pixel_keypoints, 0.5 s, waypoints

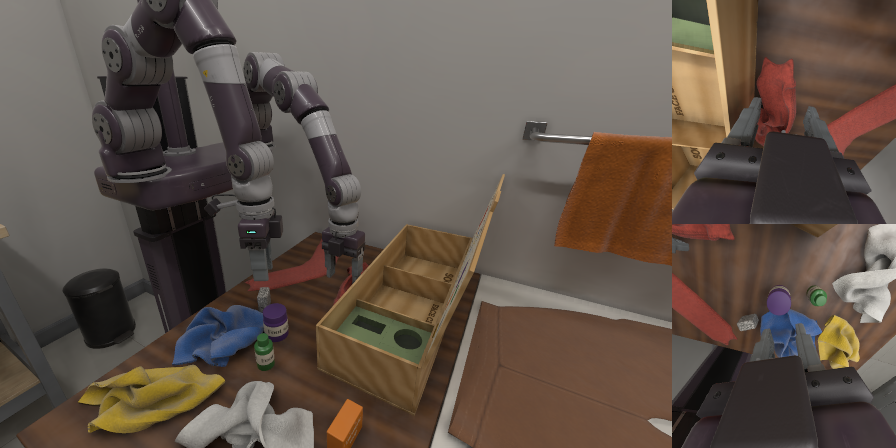R -150 93 653, 1 91 41, 0 41 -91, 33. L 19 129 805, 1 91 41, -87 -19 46, 63. Base. Camera 532, -1 -91 -41

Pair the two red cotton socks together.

R420485500 L509537550495589548524604545 B500500500
